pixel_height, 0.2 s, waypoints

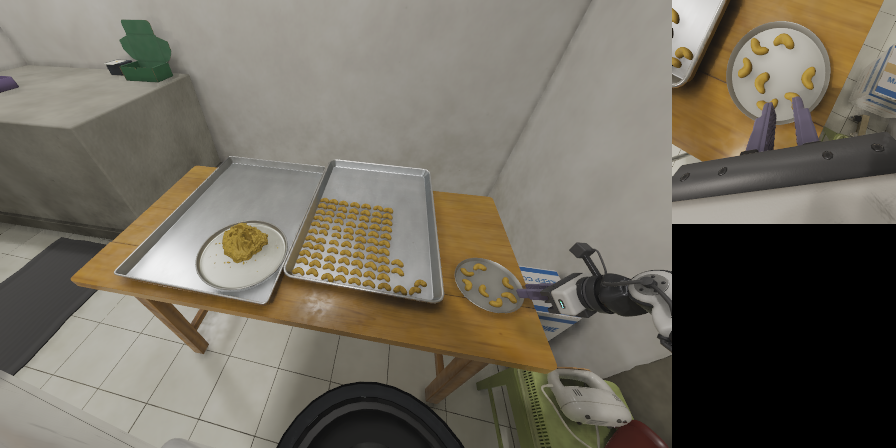R 460 538 320, -25 81 53, 91 1 42, 21. Base. Camera 615, 0 70 72, 100 0 0

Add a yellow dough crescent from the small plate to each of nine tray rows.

R533294069500505500500
